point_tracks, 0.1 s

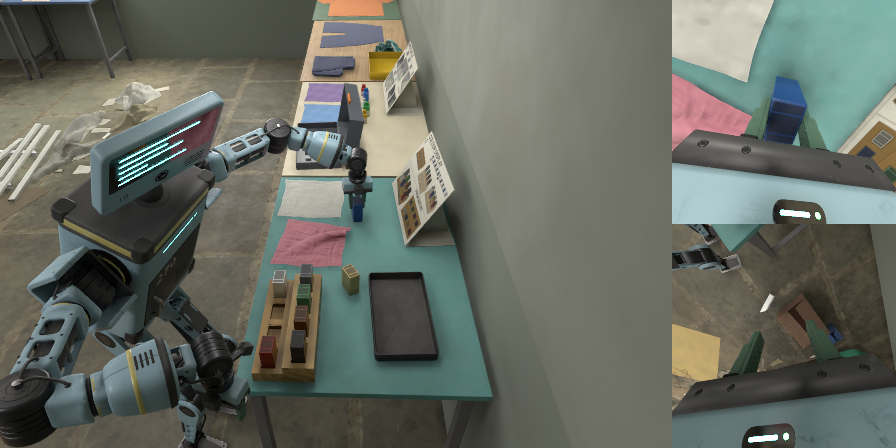R -242 414 1021, 0 76 65, 93 24 -27, 60. L 84 -76 1814, 2 77 64, 99 -9 8, 37. Base. Camera 1975, -2 -77 -64
0: (217.9, 379.5, 0.943)
1: (211.3, 402.0, 1.032)
2: (242.5, 414.4, 1.010)
10: (356.4, 178.7, 1.738)
11: (363.1, 203.2, 1.817)
12: (349.0, 204.4, 1.812)
base: (0.000, 0.000, 0.000)

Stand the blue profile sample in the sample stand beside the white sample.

0: (217.8, 379.6, 0.943)
1: (211.3, 402.1, 1.032)
2: (242.5, 414.5, 1.010)
10: (356.2, 173.2, 1.718)
11: (361.7, 198.3, 1.797)
12: (350.0, 199.4, 1.793)
